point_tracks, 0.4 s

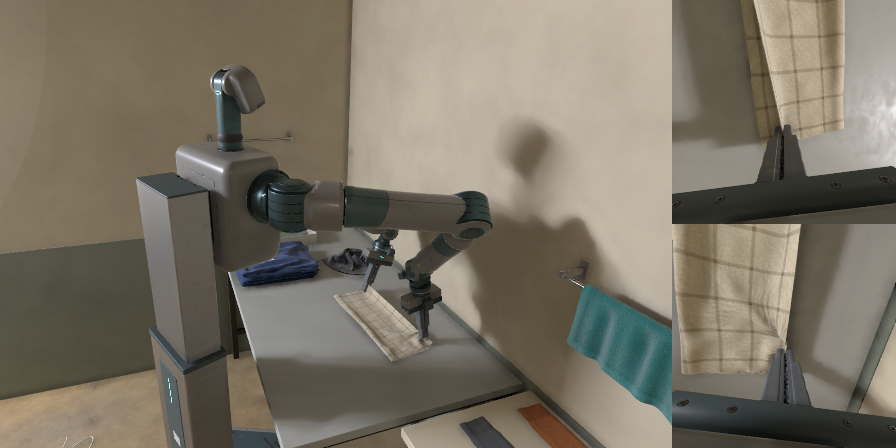R 294 367 1476, 14 89 43, 89 -30 34, 2. L 120 262 1776, -33 92 20, -84 -19 -51, 2. Base. Camera 900, 2 -93 -36
0: (420.6, 303.0, 1.425)
1: (419.8, 333.4, 1.472)
2: (425.3, 330.9, 1.479)
10: (374.9, 260.9, 1.753)
11: (362.4, 287.5, 1.771)
12: (366.7, 288.1, 1.782)
base: (0.000, 0.000, 0.000)

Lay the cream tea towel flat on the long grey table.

0: (419.8, 307.9, 1.411)
1: (418.4, 338.5, 1.458)
2: (424.8, 335.4, 1.467)
10: (374.8, 260.9, 1.753)
11: (362.5, 287.5, 1.771)
12: (366.5, 288.1, 1.782)
base: (0.000, 0.000, 0.001)
